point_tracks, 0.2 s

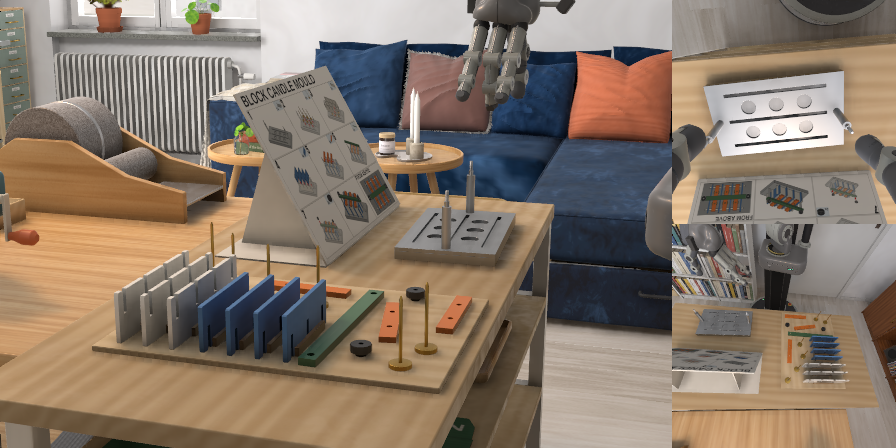R 270 -212 1674, 0 97 25, -43 23 -87, 121, tips 0 -75 176, 30 120 161, 0 69 178, -30 120 161. Camera 1264, -1 -97 -26
0: (506.8, 13.4, 1.644)
1: (516.1, 85.1, 1.735)
2: (490.7, 95.2, 1.612)
3: (0.000, -0.075, 0.176)
4: (0.030, 0.120, 0.161)
5: (0.000, 0.069, 0.178)
6: (-0.030, 0.120, 0.161)

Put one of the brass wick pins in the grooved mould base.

0: (500.7, 21.4, 1.602)
1: (509.0, 95.7, 1.685)
2: (485.5, 104.4, 1.575)
3: (0.000, -0.068, 0.176)
4: (0.030, 0.124, 0.157)
5: (0.000, 0.057, 0.178)
6: (-0.030, 0.124, 0.157)
